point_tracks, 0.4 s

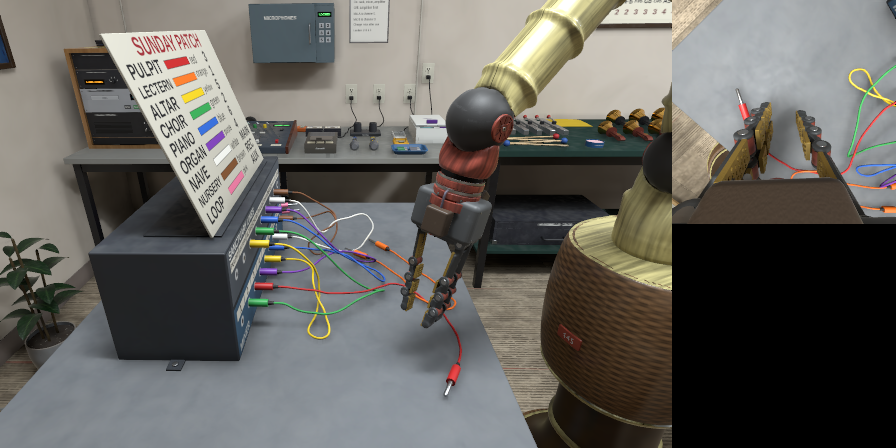R 130 121 650, -19 91 37, -74 -38 55, 32. Base. Camera 494, -1 -91 -42
0: (443.1, 231.4, 0.606)
1: (435.7, 311.3, 0.636)
2: (406.5, 294.9, 0.664)
base: (0.000, 0.000, 0.000)

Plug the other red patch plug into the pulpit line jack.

0: (472.2, 254.5, 0.603)
1: (477.1, 335.7, 0.625)
2: (442.1, 325.2, 0.648)
